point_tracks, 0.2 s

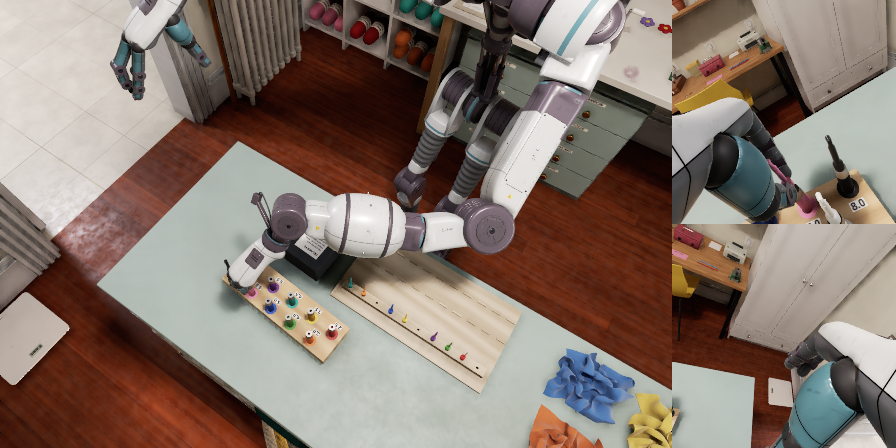R -319 -288 906, -1 48 88, -83 49 -28, 119, tips 21 -13 152, 30 130 154, 6 130 155. L -223 145 1194, -15 45 88, 62 -65 44, 0, tips 22 -45 153, 24 -72 155, 9 -55 79. Base. Camera 1242, 1 -49 -87
0: (147.5, 19.4, 0.801)
1: (201.6, 59.1, 0.925)
2: (134.6, 88.0, 0.886)
3: (0.021, -0.013, 0.152)
4: (0.030, 0.130, 0.154)
5: (0.006, 0.130, 0.155)
10: (246.0, 262.5, 1.089)
11: (249.6, 277.6, 1.199)
12: (244.1, 283.2, 1.190)
13: (0.022, -0.045, 0.153)
14: (0.024, -0.072, 0.155)
15: (0.009, -0.055, 0.079)
base: (0.000, 0.000, 0.000)

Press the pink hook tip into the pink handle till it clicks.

0: (147.4, 19.5, 0.801)
1: (201.5, 59.1, 0.925)
2: (134.5, 88.1, 0.887)
10: (246.2, 263.0, 1.091)
11: (249.8, 278.1, 1.201)
12: (244.3, 283.7, 1.193)
13: (0.024, -0.062, 0.147)
14: (0.027, -0.054, 0.148)
